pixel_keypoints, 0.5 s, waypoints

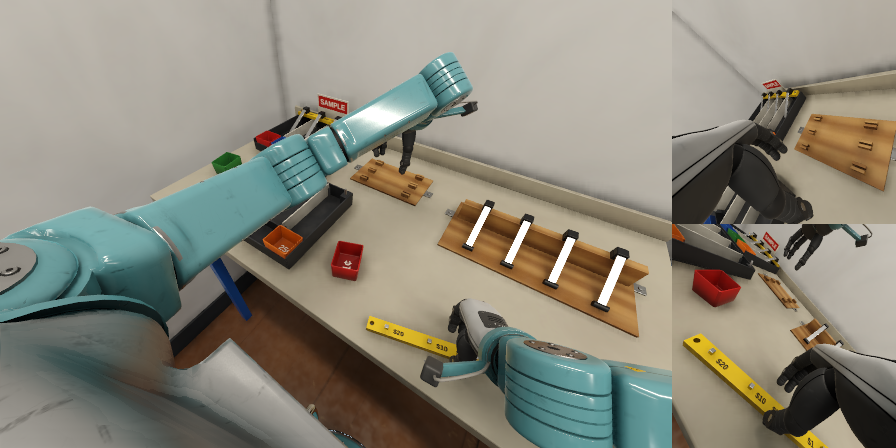R 200 197 422, 0 69 73, 34 -68 65, 38, tips 15 20 125, 21 73 125, 4 73 125. L 132 -155 612, -1 69 72, 47 64 -61, 71, tips 15 -4 124, 21 -90 125, 4 -90 125. Base. Camera 487, 0 -69 -72

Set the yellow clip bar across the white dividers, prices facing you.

R641641560612703561613666536t500508500i500492500m500492501 L563326500566418496542388503t500500500i500501500m500500500 B500500500
